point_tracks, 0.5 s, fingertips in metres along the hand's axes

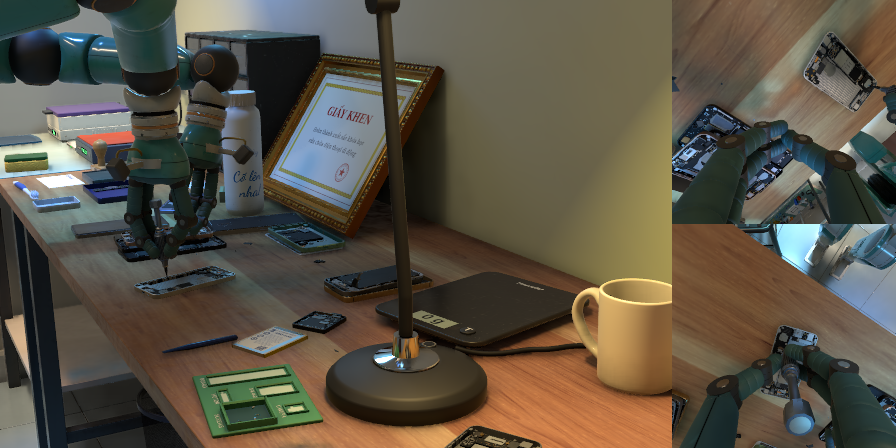R -227 29 1230, 3 97 25, -87 -10 49, 3, tips 0 -9 145, 12 9 146, -12 13 145. L -223 0 1384, -18 98 1, -34 -5 -94, 0, tips 0 6 145, 12 -4 146, -12 -3 146. Base. Camera 391, -2 -97 -25
0: (156.5, 155.6, 1.200)
1: (170.5, 245.7, 1.224)
2: (156.9, 243.8, 1.236)
3 thumb: (0.000, -0.009, 0.145)
4 index: (0.012, 0.009, 0.146)
5 middle: (-0.012, 0.013, 0.145)
10: (200.1, 143.6, 1.383)
11: (182.3, 222.4, 1.375)
12: (188.9, 223.1, 1.394)
13 thumb: (0.000, 0.006, 0.145)
14 index: (0.012, -0.004, 0.146)
15 middle: (-0.012, -0.003, 0.146)
base: (0.000, 0.000, 0.000)

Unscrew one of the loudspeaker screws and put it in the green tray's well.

0: (153.7, 154.9, 1.201)
1: (159.6, 246.0, 1.222)
2: (161.8, 241.9, 1.241)
3 thumb: (0.000, 0.011, 0.134)
4 index: (0.012, -0.001, 0.142)
5 middle: (-0.012, -0.009, 0.134)
10: (199.8, 143.7, 1.383)
11: (182.0, 222.5, 1.375)
12: (188.6, 223.2, 1.393)
13 thumb: (0.000, 0.004, 0.144)
14 index: (0.012, -0.002, 0.145)
15 middle: (-0.012, -0.002, 0.146)
